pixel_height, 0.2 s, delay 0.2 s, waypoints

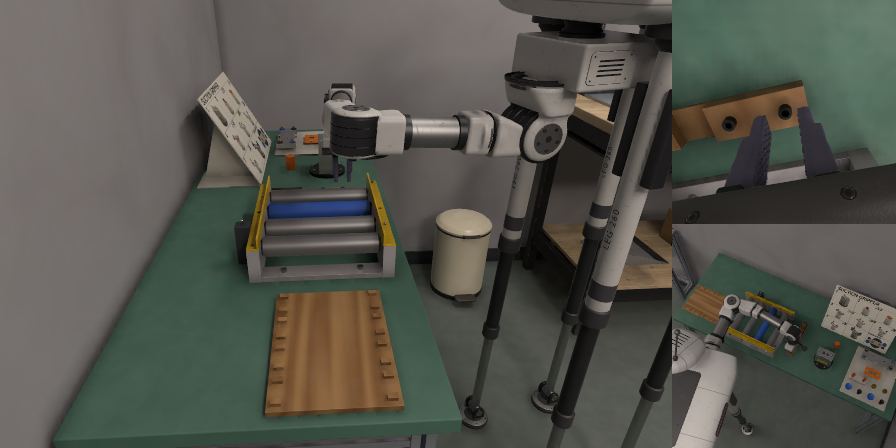R 11 494 1208, 0 100 0, 100 0 4, 24. Base. Camera 553, -1 47 88, 100 1 0

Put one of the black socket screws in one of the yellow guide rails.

R342184034499499500500 B500500500
